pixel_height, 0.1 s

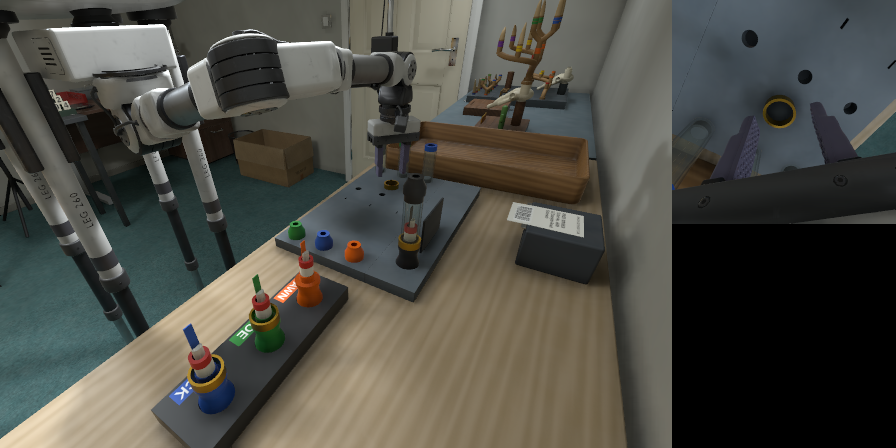R 122 312 732, -1 100 0, -97 -1 -23, 50. Camera 387, -2 54 84, 100 4 0

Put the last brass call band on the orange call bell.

R391174057501502499500
